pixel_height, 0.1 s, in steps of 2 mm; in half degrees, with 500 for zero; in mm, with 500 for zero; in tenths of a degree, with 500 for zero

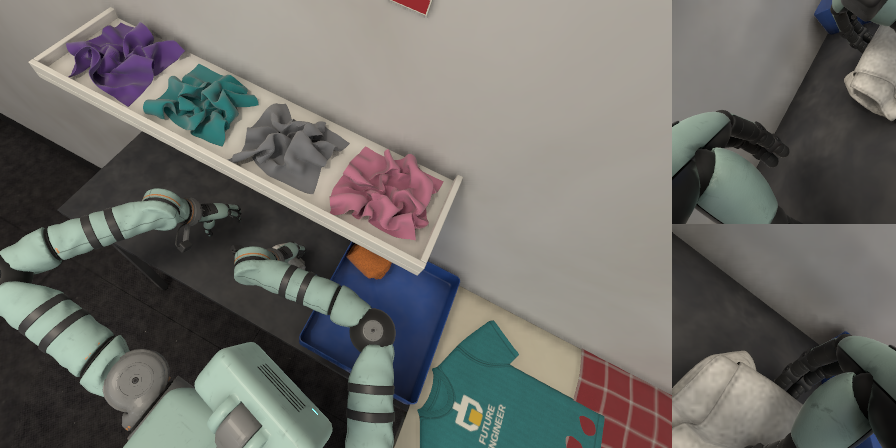R -23 920 351, 4 100 4, 74 -6 67, 49, tips 13 7 104, 17 68 106, 3 68 105. L -194 869 421, 6 100 4, -82 7 -57, 67, tips 13 0 105, 18 -79 105, 4 -80 105. Base. Camera 1776, 10 89 45, 99 -12 0

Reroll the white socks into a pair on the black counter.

R287256440501500499504t500500501i500502500m500503500 L223225454500500500499t500500500i500501500m500500500
